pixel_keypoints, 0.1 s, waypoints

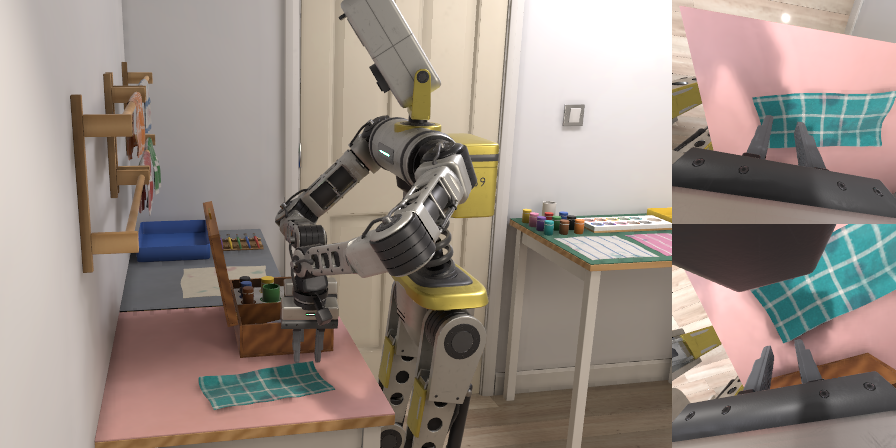R -54 239 1589, 0 99 15, -99 2 -12, 30. L -58 266 1490, -5 93 36, -99 -1 -13, 31. Base. Camera 716, 2 -97 -25

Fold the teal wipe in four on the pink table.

R475587502486666505463668499 L488620510471700506495697512 B501500500
